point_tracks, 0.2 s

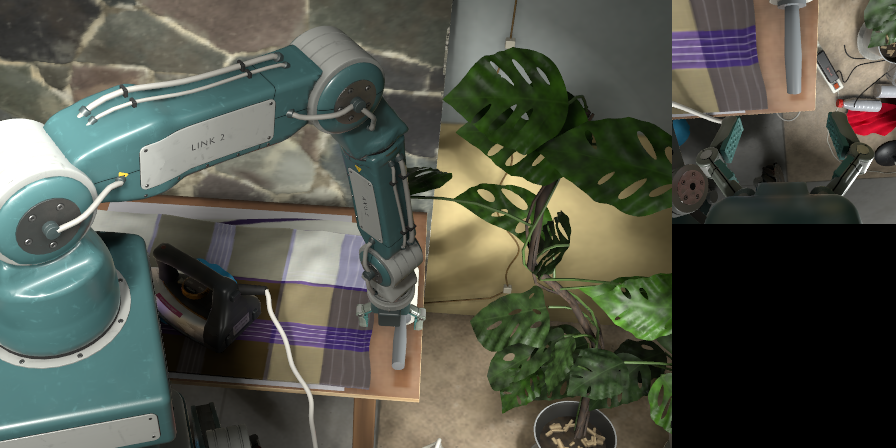R 84 153 1711, 4 55 84, 99 5 -8, 70. Camera 1762, 1 -71 -70
0: (389.9, 283.9, 1.611)
1: (360.6, 321.6, 1.715)
2: (419.5, 325.2, 1.707)

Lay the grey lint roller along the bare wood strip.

0: (389.4, 284.3, 1.609)
1: (360.0, 322.0, 1.713)
2: (418.9, 325.6, 1.706)
